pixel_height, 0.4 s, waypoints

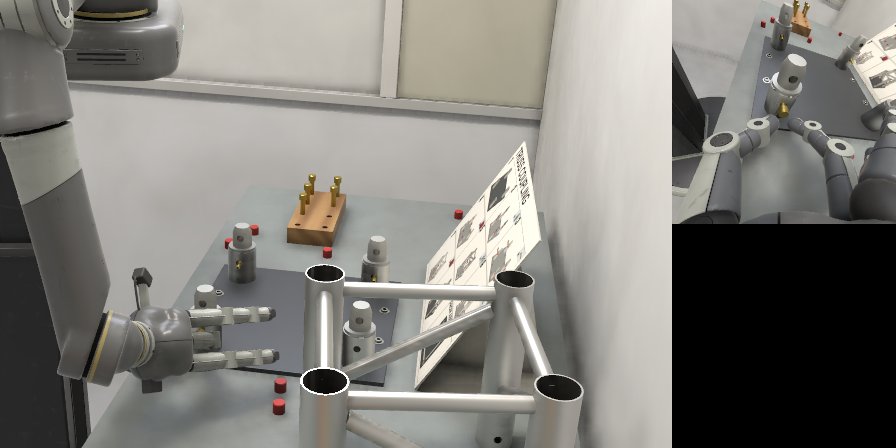R -185 721 1166, 29 48 82, 95 -26 -19, 11, tips 0 -19 176, 30 124 157, 0 15 178, -30 125 157. Base. Camera 775, 2 41 91, 100 -4 0

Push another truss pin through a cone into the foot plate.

R193339054500500500492t500504500i500501499m500498500r500500500 B501500500
